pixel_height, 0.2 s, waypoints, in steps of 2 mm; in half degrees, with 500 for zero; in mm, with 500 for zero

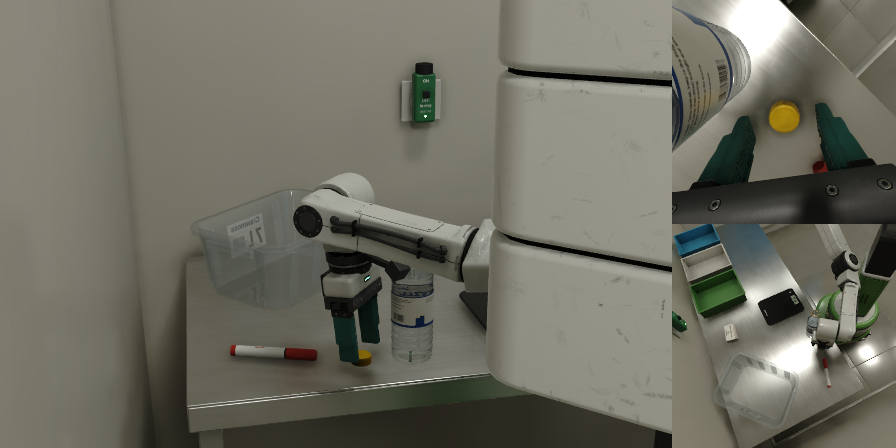R 23 570 1131, 9 99 -6, -48 0 -88, 60. Camera 1499, -1 32 95, 100 2 0

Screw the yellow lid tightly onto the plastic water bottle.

R359350458500500500485
